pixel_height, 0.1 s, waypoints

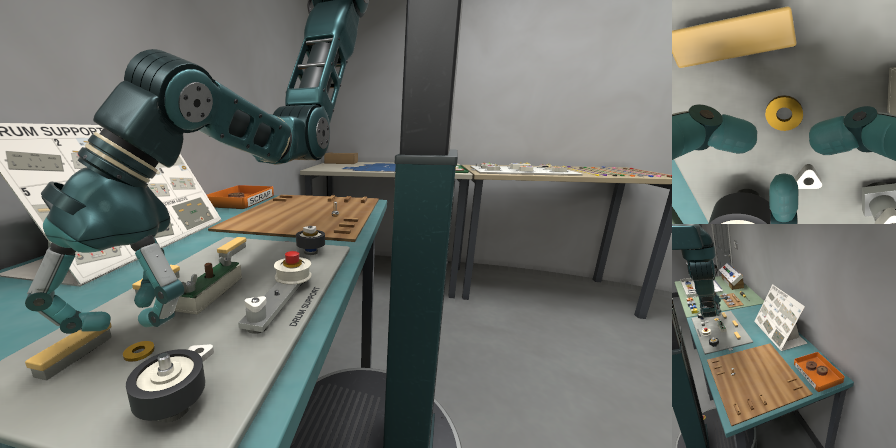R -218 191 299, 0 100 0, 81 0 58, 36, tips 0 -27 137, 22 13 136, -22 13 136. Base. Camera 234, 0 28 96, 100 1 0

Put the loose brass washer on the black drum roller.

R135327030500499500501t500501500i500501500m500501500 B500500500
